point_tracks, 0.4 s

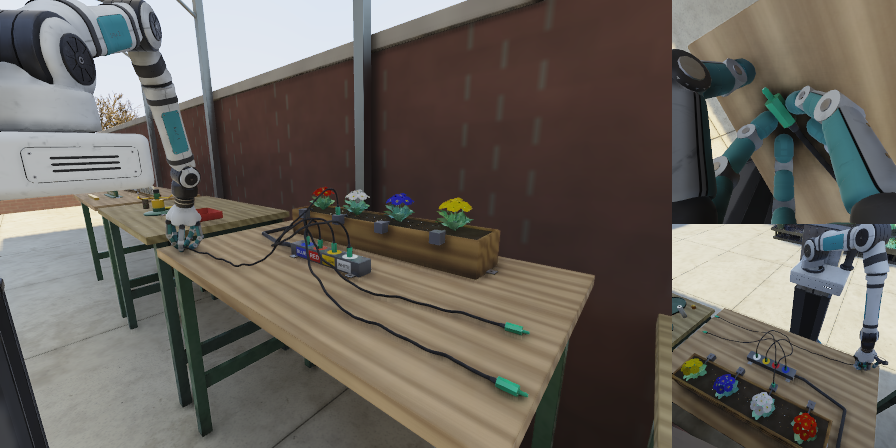R -534 70 1090, -23 89 39, 78 40 -47, 55, tips 0 -48 146, 15 -4 148, 17 23 146, -17 23 146, -13 -3 148. Base. Camera 1119, -3 -97 -22
0: (183.1, 211.8, 1.044)
1: (175.9, 238.5, 1.108)
2: (187.8, 247.8, 1.073)
3: (0.000, -0.048, 0.146)
4: (0.015, -0.004, 0.148)
5: (0.017, 0.023, 0.146)
6: (-0.017, 0.023, 0.146)
7: (-0.013, -0.003, 0.148)
base: (0.000, 0.000, 0.000)

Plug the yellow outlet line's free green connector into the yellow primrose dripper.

0: (187.1, 215.4, 1.032)
1: (176.9, 237.4, 1.102)
2: (186.5, 248.4, 1.078)
3: (0.000, -0.040, 0.146)
4: (0.011, -0.003, 0.147)
5: (0.014, 0.019, 0.146)
6: (-0.013, 0.018, 0.146)
7: (-0.010, -0.003, 0.147)
